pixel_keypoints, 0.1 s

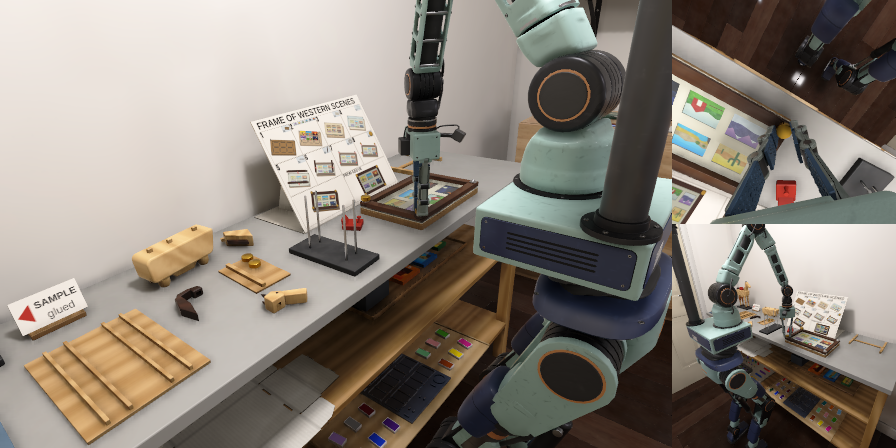R 203 -47 1076, 6 91 41, 7 41 -91, 24. Base. Camera 477, -6 -91 -41

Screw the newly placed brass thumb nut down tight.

R584397500584468490582472511 B500500500
